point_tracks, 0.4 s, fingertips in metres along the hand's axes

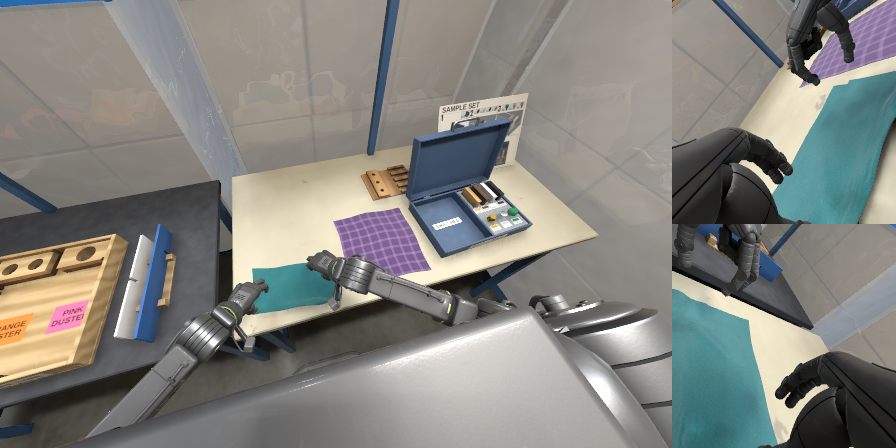R -48 145 677, -7 42 90, -80 -56 20, 43, tips 13 11 105, 20 67 105, 5 67 105, -8 34 55, -18 33 50. L -216 212 631, -1 41 91, -30 87 -40, 42, tips 13 -12 105, 20 -67 105, 6 -67 105, -9 -34 55, -18 -33 50. Base. Head -15 55. Camera 1541, 0 -57 -82
0: (319.0, 260.2, 0.569)
1: (327.3, 277.4, 0.671)
2: (310.8, 264.9, 0.684)
3 thumb: (0.013, 0.011, 0.105)
4 index: (0.020, 0.067, 0.105)
5 middle: (0.005, 0.067, 0.105)
6 ring: (-0.008, 0.034, 0.055)
7 little: (-0.018, 0.033, 0.050)
10: (242.8, 292.8, 0.522)
11: (253.6, 309.6, 0.619)
12: (263.2, 287.5, 0.644)
13 thumb: (0.013, -0.012, 0.105)
14 index: (0.020, -0.067, 0.105)
15 middle: (0.006, -0.067, 0.105)
16 ring: (-0.009, -0.034, 0.055)
17 little: (-0.018, -0.033, 0.050)
base: (0.000, 0.000, 0.000)
head: (-0.254, 0.959)

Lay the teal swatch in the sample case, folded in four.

0: (312.6, 247.0, 0.588)
1: (322.8, 265.7, 0.689)
2: (304.0, 258.4, 0.697)
3 thumb: (0.013, 0.012, 0.105)
4 index: (0.020, 0.066, 0.105)
5 middle: (0.005, 0.068, 0.105)
7 little: (-0.017, 0.033, 0.049)
10: (246.1, 289.5, 0.525)
11: (253.8, 307.5, 0.620)
12: (269.5, 288.8, 0.643)
13 thumb: (0.013, -0.011, 0.105)
